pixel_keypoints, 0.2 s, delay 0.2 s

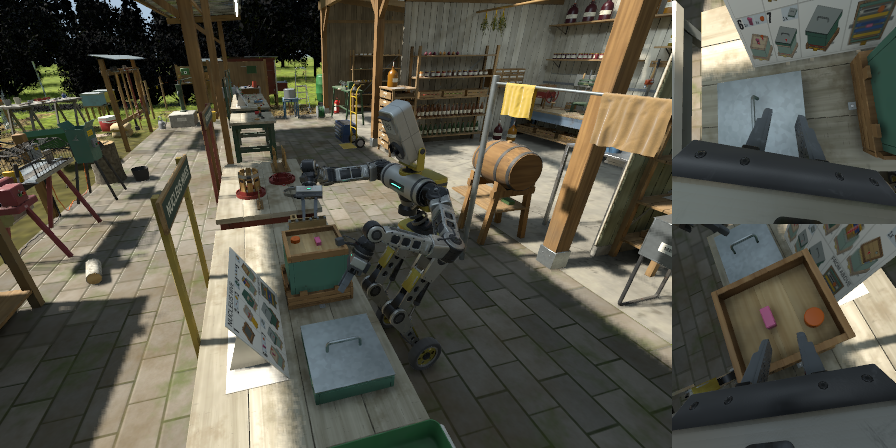R -109 -37 1368, 3 99 -15, -100 2 -4, 36. L 20 203 1081, -48 86 18, 3 -19 98, 33. Base. Camera 901, -1 -89 -46

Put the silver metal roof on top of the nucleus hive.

R469435554473475551460473559 L521587496505633476508642475
